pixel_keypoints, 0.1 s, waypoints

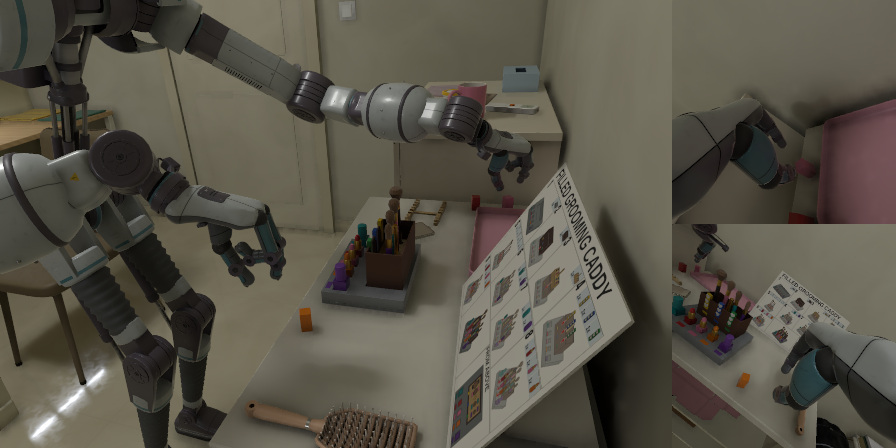R -120 76 724, 29 88 39, 95 -20 -25, 13, tips 22 34 154, 23 82 154, 9 54 93. L 447 -111 1175, 24 70 68, -93 37 -5, 20, tips 21 -30 153, 23 -86 155, 9 -54 93. Base. Camera 528, -7 -90 -44

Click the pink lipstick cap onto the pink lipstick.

R395469501413573502434567500t500499500i499501500m500500499 L672401516665459515676453515t500500500i500500500m500500500 B500499500
